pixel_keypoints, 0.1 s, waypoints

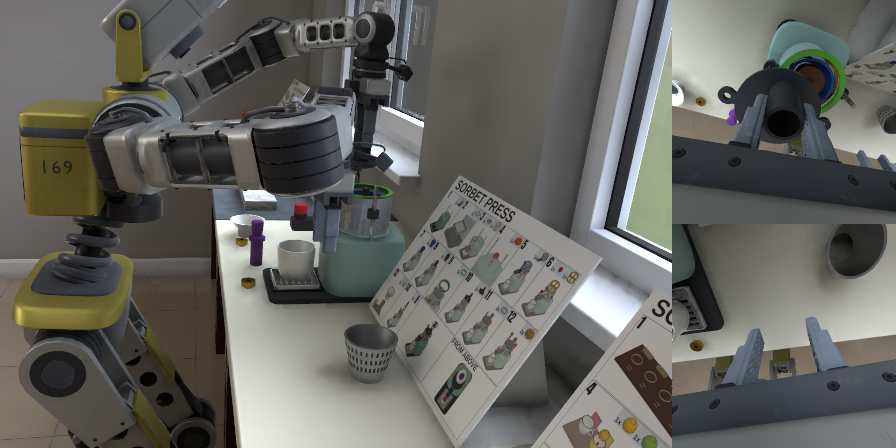R -19 25 968, -8 95 30, 29 31 -91, 46. L 54 -169 1203, -9 95 30, 30 32 -90, 35. Base. Camera 497, 8 -95 -30

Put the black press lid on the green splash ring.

R493411501482511501493531501 L551292477549389481540382474 B500500500
